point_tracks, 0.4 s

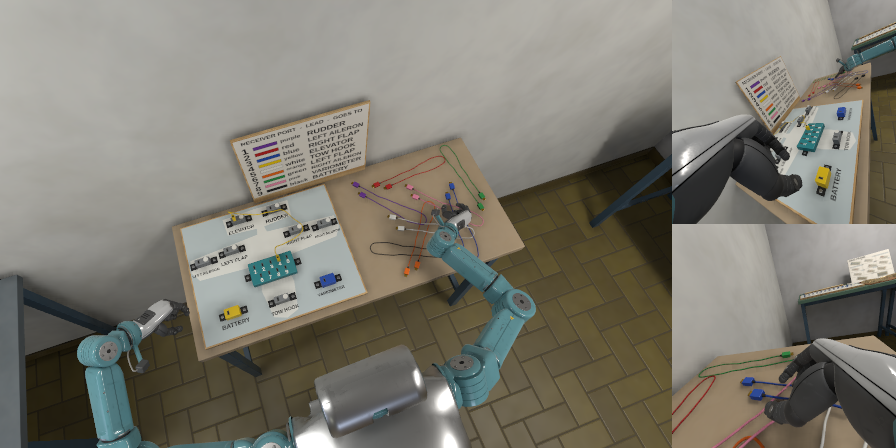R 406 -61 1482, -10 -48 87, 99 -14 4, 20, tips 15 22 124, 16 70 125, 6 44 75. L -407 256 1121, 32 35 88, -35 91 -23, 15, tips 15 -26 124, 15 -68 125, 7 -44 74. Base. Camera 1356, -2 -43 -90
0: (463.6, 222.0, 1.378)
1: (445.4, 206.3, 1.481)
2: (456.5, 204.7, 1.483)
3: (0.015, 0.022, 0.124)
4: (0.016, 0.070, 0.125)
5: (0.006, 0.044, 0.075)
10: (149.0, 312.1, 1.015)
11: (178.2, 325.9, 1.117)
12: (183.9, 313.3, 1.125)
13: (0.015, -0.026, 0.124)
14: (0.015, -0.068, 0.125)
15: (0.007, -0.044, 0.074)
base: (0.000, 0.000, 0.000)

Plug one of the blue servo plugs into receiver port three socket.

0: (461.2, 216.3, 1.393)
1: (443.3, 201.2, 1.496)
2: (454.3, 199.6, 1.498)
4: (0.015, 0.071, 0.126)
10: (149.1, 312.1, 1.015)
11: (178.3, 325.9, 1.117)
12: (184.0, 313.2, 1.125)
14: (0.015, -0.067, 0.125)
